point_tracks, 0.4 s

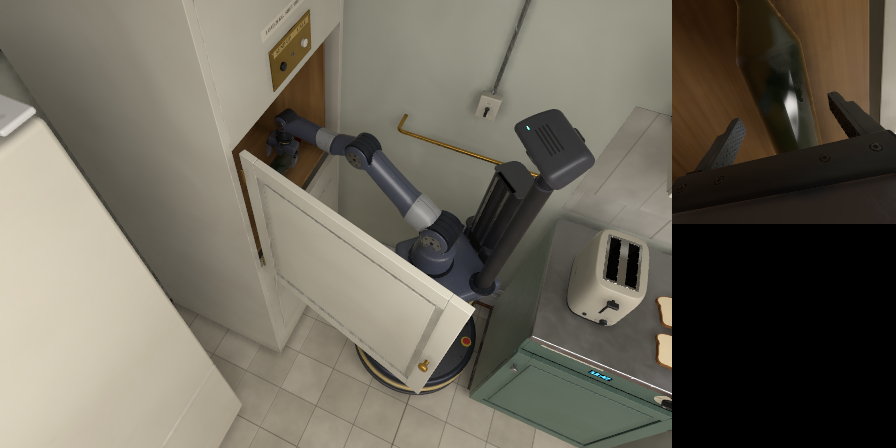R -221 -262 1770, -20 49 85, 89 46 -5, 99. Camera 1389, 1 -57 -82
0: (283.0, 138.4, 1.668)
1: (267.0, 151.1, 1.774)
2: (293.1, 164.5, 1.767)

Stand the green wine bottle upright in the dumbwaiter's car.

0: (282.0, 145.1, 1.703)
1: (266.3, 157.2, 1.808)
2: (291.9, 170.3, 1.802)
